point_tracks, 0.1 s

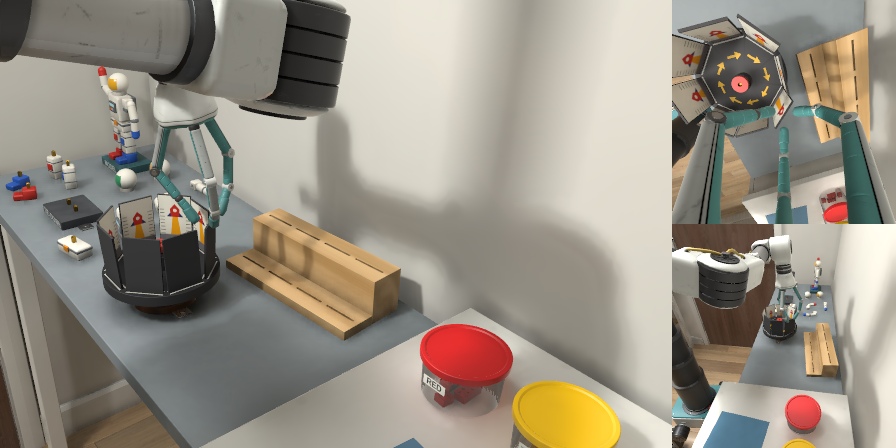R -186 -14 972, 11 88 45, 99 -6 -12, 30, tips 0 -21 200, 19 11 199, -18 11 200. Base. Camera 583, 4 -89 -45
0: (190.7, 136.2, 0.918)
1: (191.6, 214.6, 0.975)
2: (224.7, 212.4, 0.969)
3: (0.000, -0.021, 0.200)
4: (0.019, 0.011, 0.199)
5: (-0.018, 0.011, 0.200)
base: (0.000, 0.000, 0.000)

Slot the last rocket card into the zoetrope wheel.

0: (215.5, 112.7, 0.885)
1: (217.1, 191.3, 0.953)
2: (250.8, 189.0, 0.946)
5: (-0.018, 0.010, 0.200)
